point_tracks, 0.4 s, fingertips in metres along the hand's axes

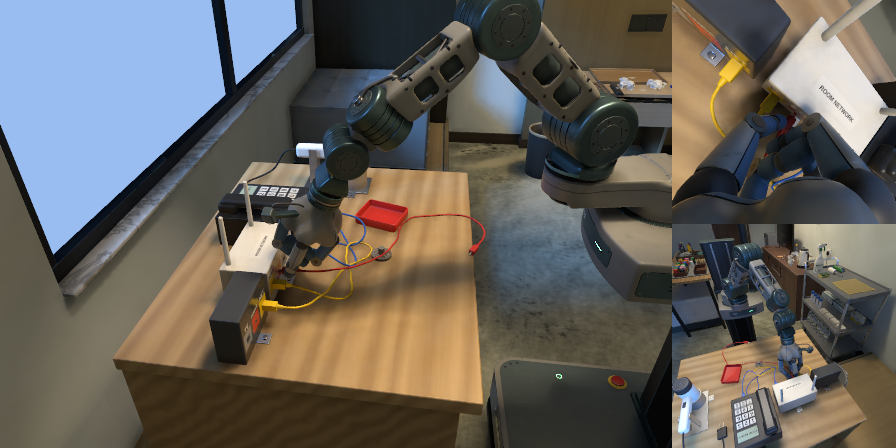R -81 79 961, -37 74 56, 21 -52 83, 7, tips 0 -8 159, -16 0 127, 0 18 159, 23 0 96. Camera 638, -3 -84 -54
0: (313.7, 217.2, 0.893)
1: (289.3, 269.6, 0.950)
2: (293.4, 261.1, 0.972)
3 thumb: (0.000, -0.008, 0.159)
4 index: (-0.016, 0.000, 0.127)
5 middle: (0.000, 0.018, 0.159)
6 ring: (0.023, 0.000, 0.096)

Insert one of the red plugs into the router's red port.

0: (311.0, 217.5, 0.896)
1: (286.7, 268.4, 0.955)
2: (289.8, 262.1, 0.971)
3 thumb: (0.000, 0.007, 0.151)
4 index: (-0.019, 0.000, 0.123)
5 middle: (0.000, -0.004, 0.148)
6 ring: (0.024, 0.000, 0.098)
